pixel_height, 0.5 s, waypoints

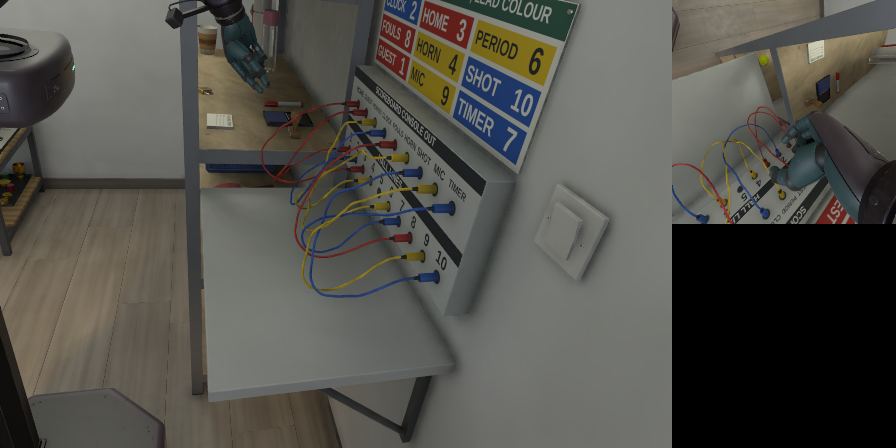R -120 275 995, 69 70 -19, -30 51 81, 25, tips 15 19 124, 15 75 126, 6 44 74, -10 40 66, -22 39 60. Base. Camera 607, 7 51 86, 99 -13 0

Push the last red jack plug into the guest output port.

done
